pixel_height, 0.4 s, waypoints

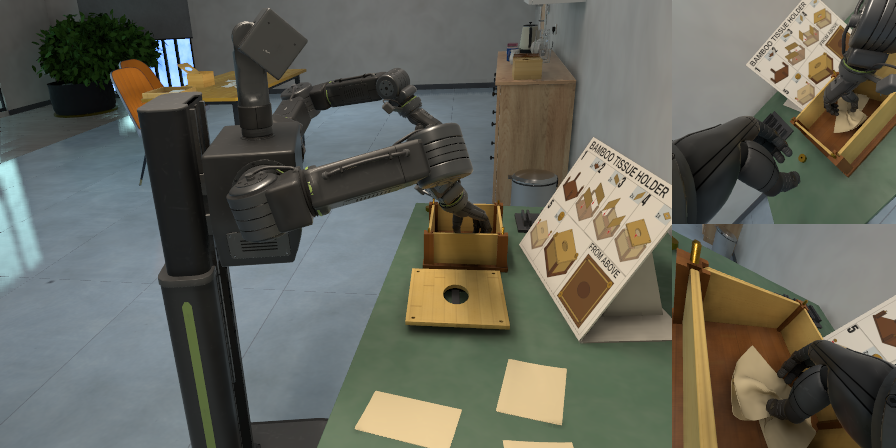R 281 553 1242, 0 100 0, 89 0 45, 29, tips 12 19 104, 18 60 105, 3 61 106, -11 61 102, -23 63 92. L 218 387 1423, 0 100 -1, -93 0 36, 20, tips 12 -23 104, 18 -55 106, 3 -56 106, -11 -56 102, -23 -58 92. Base. Camera 592, -2 37 93, 100 6 0

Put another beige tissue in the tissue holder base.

R470213118500500501509t500496500i500505500m500504500r500504500l500503500 L429153205500500500499t500500501i500500500m500500500l500500500 B500500500
